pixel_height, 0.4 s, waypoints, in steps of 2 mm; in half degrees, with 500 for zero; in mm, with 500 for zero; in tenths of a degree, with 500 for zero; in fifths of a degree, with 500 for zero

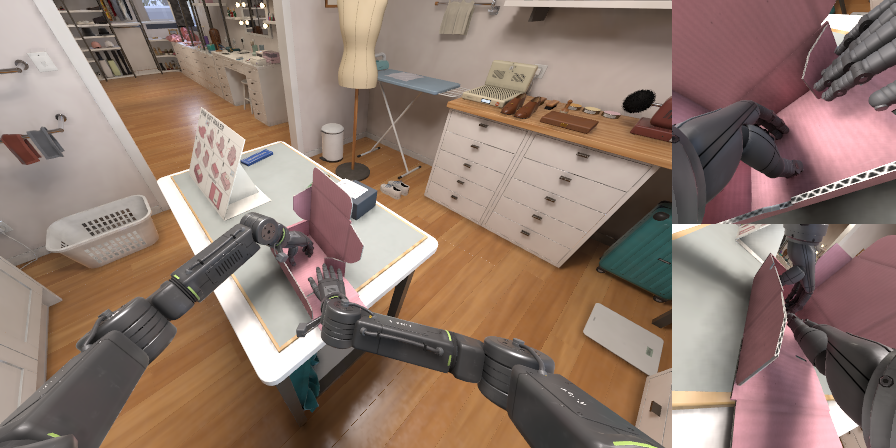R -27 597 349, -4 97 26, -17 -26 95, 25, tips 47 87 62, 23 121 81, 4 129 85, -15 120 85, -33 103 71. L -105 578 474, -1 100 -1, -74 -2 -68, 42, tips 13 -12 105, 18 -67 106, 4 -66 105, -11 -67 102, -23 -68 92. Base. Head 0 43. Camera 1402, 0 68 74, 100 0 0

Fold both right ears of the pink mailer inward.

R338316405500475500501t499501500i500500501m500500500r499503495 L300259409499500501503t500499500i500497500m500498500r500500500l500501500 B500500500
